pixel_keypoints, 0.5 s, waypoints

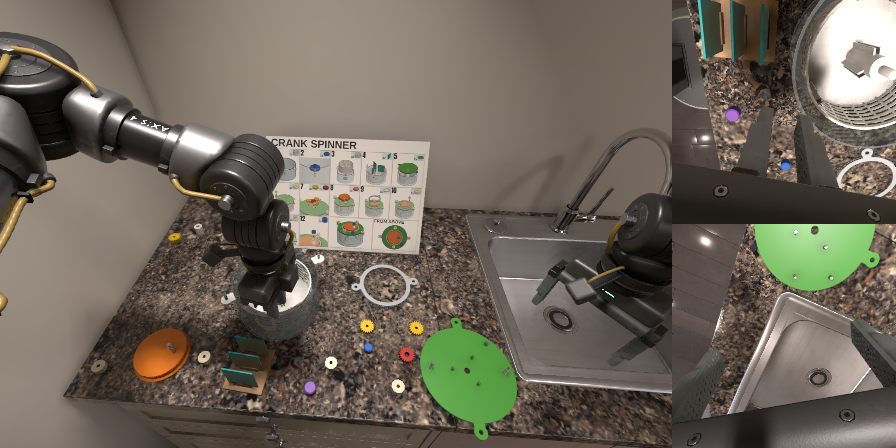R 376 158 500, 0 73 69, -54 -58 61, 110. L -109 148 585, 0 72 69, 29 -66 69, 20. Base. Camera 673, 0 -72 -69

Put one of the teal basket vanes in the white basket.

R785581499783702499700605499 L431556498445606498436633498 B500500582
